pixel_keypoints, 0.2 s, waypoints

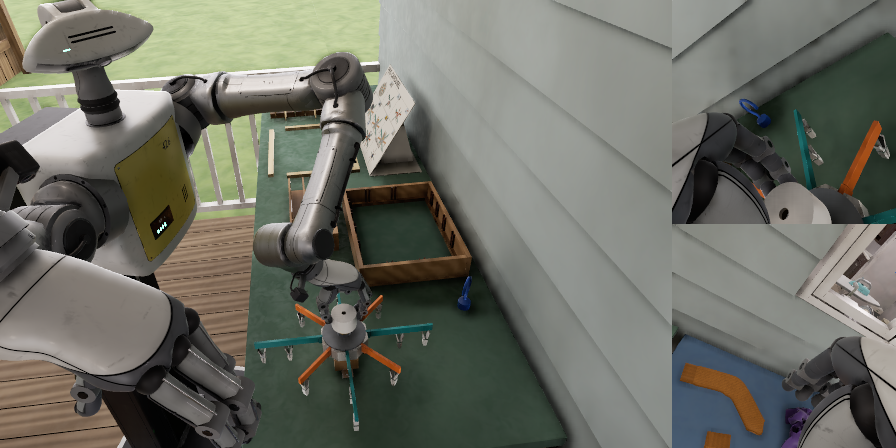R -127 134 342, 4 80 60, 98 7 -16, 104, tips 9 -10 133, 25 112 135, 7 113 135, -11 113 131. L 16 185 933, 3 80 60, -94 23 -26, 44, tips 13 -19 134, 26 -80 135, 7 -80 135, -11 -46 60. Base. Camera 852, -4 -80 -59

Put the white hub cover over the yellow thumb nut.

R279590504258746502408778502 L506572507496642508518632504t500488498i499506499m500506499r500500500 B500500500
